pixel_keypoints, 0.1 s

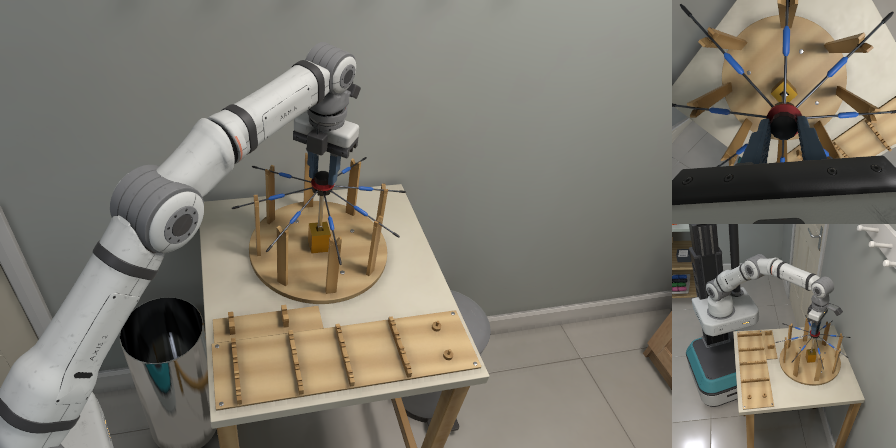R -25 -96 1083, -7 72 69, 89 35 -28, 31. Camera 880, 6 -72 -69

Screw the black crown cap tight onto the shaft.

R490347501472417503501434499
